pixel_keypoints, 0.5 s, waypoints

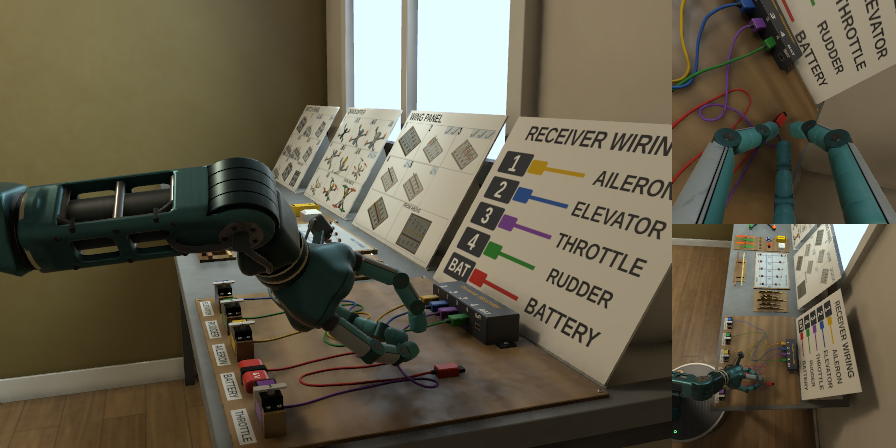R 73 118 683, 82 50 29, 45 -25 -85, 16, tips 0 -16 152, 14 8 153, -14 8 153. Camera 301, -1 -98 -20

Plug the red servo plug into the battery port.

R473588496559670493575666498t500500500i500500500m500500500
